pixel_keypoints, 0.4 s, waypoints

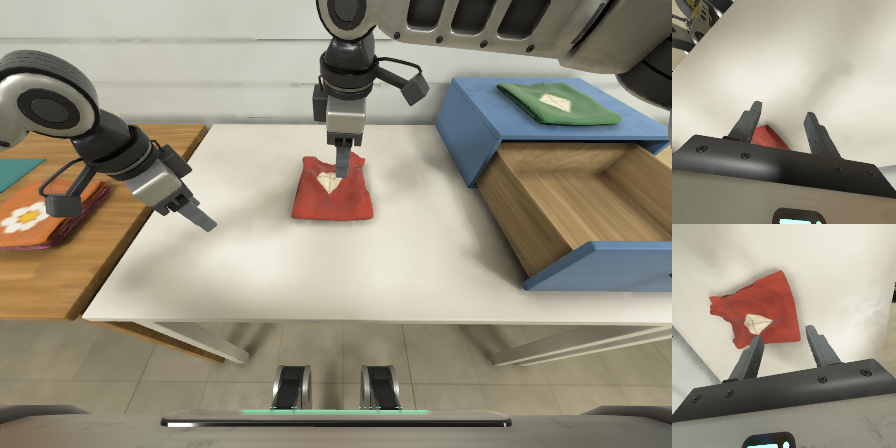R 12 -120 394, -2 47 88, -6 88 -47, 59. L -241 -20 393, 15 49 86, -70 -56 45, 60. Base. Head 0 52. Camera 1206, 0 -62 -78

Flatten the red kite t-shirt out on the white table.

R504340615502403578501445596 L301408501 B500500500
